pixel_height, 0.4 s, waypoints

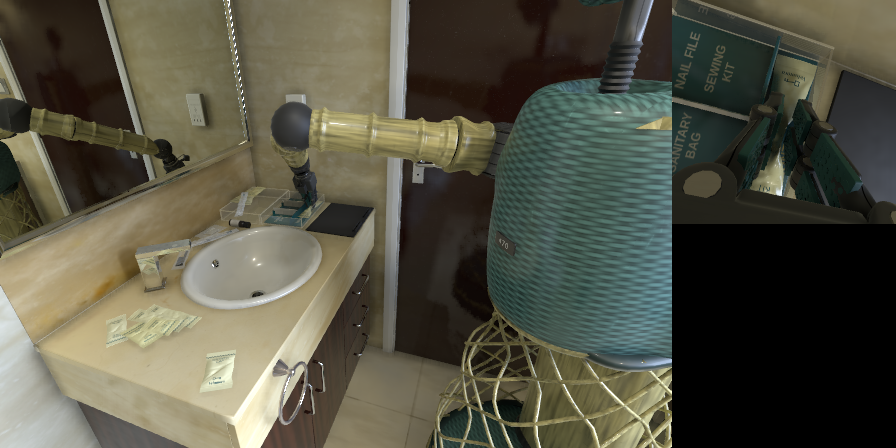R -128 588 1407, 13 91 40, 95 0 -31, 13. Base. Camera 634, -2 45 89, 100 4 0

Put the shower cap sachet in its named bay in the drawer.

R305187118500484499500 B500500500
